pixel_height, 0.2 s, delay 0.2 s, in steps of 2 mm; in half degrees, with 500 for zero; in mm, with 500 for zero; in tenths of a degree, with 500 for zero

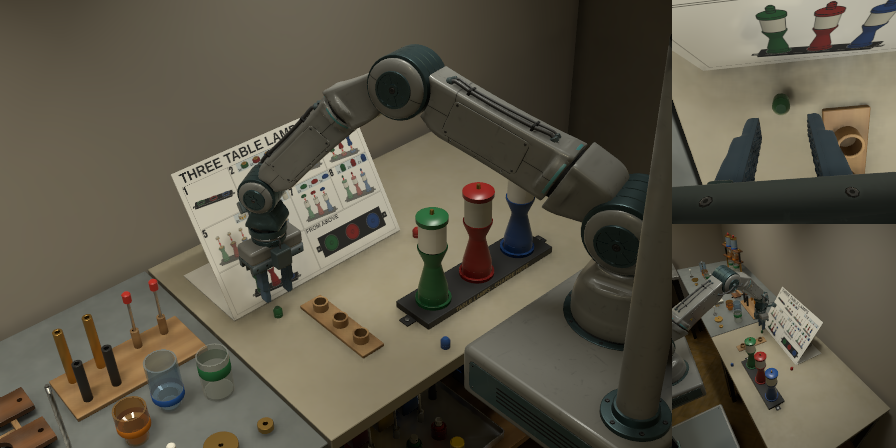R -190 1055 1302, 0 100 -1, 79 1 61, 37. Base. Camera 1899, -4 57 82, 100 7 0

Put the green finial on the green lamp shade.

R275294416500500501500 B500500500
